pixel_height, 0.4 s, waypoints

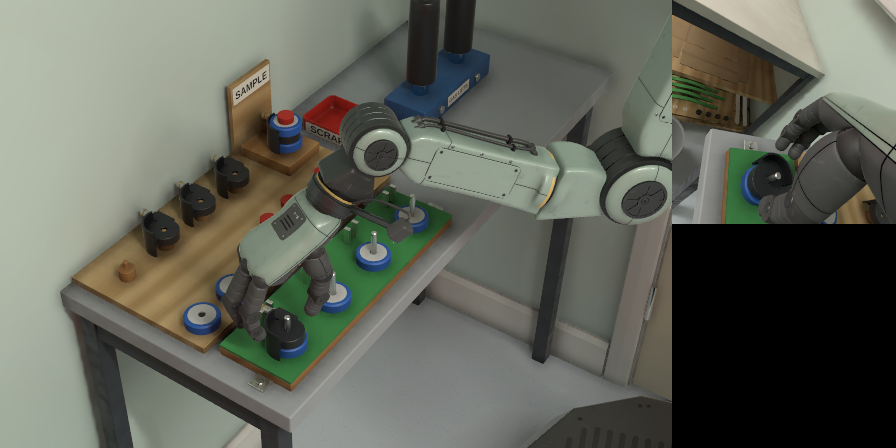R -68 995 1006, -3 100 6, -90 0 -43, 58, tips 19 17 149, 31 95 150, 8 95 150, -13 49 79. Base. Camera 1071, 0 64 77, 100 0 0

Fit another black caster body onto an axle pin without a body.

R254277100500500500499t500500500i500500500m500500500r500500501 B500500500
